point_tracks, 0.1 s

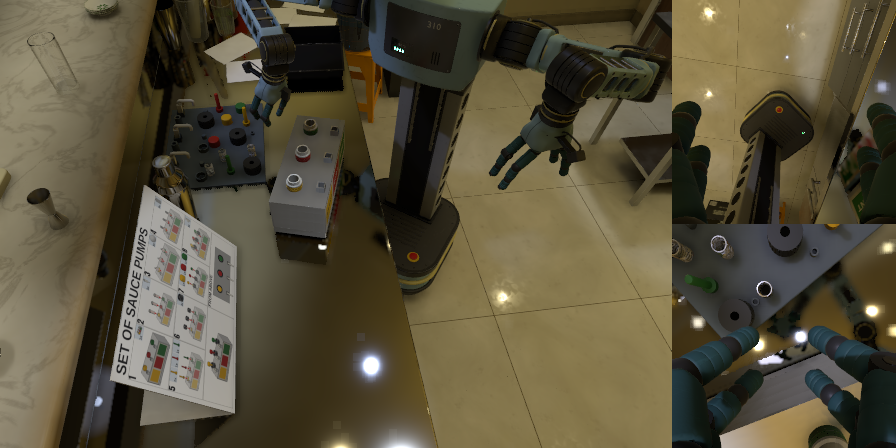R -185 -302 1261, -22 47 86, 52 -68 51, 33, tips 18 -25 131, 19 25 131, -19 24 131, -19 -24 131. L 382 -106 910, 0 60 80, -96 22 -16, 112, tips 19 66 131, 19 -66 131, -19 -66 131, -19 66 131. Base. Camera 1000, 0 -60 -80
0: (271.8, 80.4, 1.158)
1: (261.5, 118.2, 1.248)
2: (273.2, 107.2, 1.275)
3: (0.018, -0.025, 0.131)
4: (0.019, 0.025, 0.131)
5: (-0.019, 0.024, 0.131)
6: (-0.019, -0.024, 0.131)
10: (551.4, 122.3, 0.814)
11: (498.4, 176.1, 0.900)
12: (558.3, 162.9, 0.921)
13: (0.019, 0.066, 0.131)
14: (0.019, -0.066, 0.131)
15: (-0.019, -0.066, 0.131)
16: (-0.019, 0.066, 0.131)
base: (0.000, 0.000, 0.000)

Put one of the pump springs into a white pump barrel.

0: (256.7, 91.9, 1.192)
1: (243.1, 124.6, 1.282)
2: (254.9, 113.8, 1.309)
10: (551.4, 122.4, 0.814)
11: (498.5, 176.2, 0.900)
12: (558.4, 162.9, 0.921)
